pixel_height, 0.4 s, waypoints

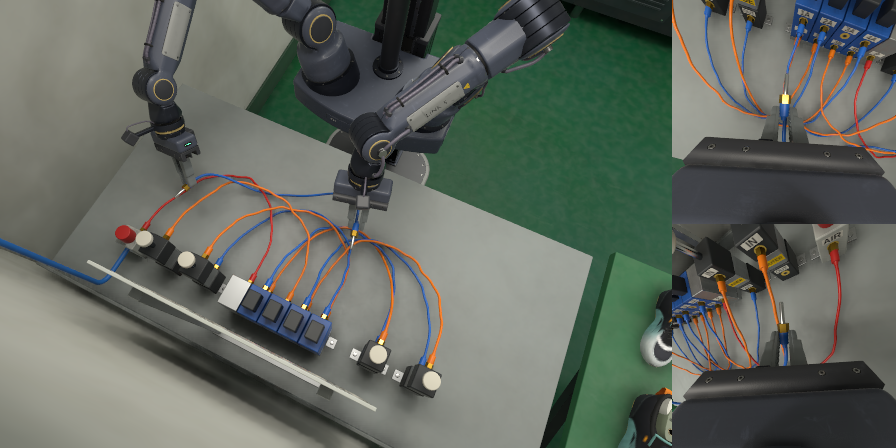R -347 906 447, 10 84 -53, -76 41 50, 13. L 48 857 320, -8 92 -38, -98 0 22, 13. Base. Camera 1060, 0 94 35, 100 0 0

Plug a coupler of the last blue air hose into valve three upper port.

R177207083483485470487 L303255142499524501487 B500500500
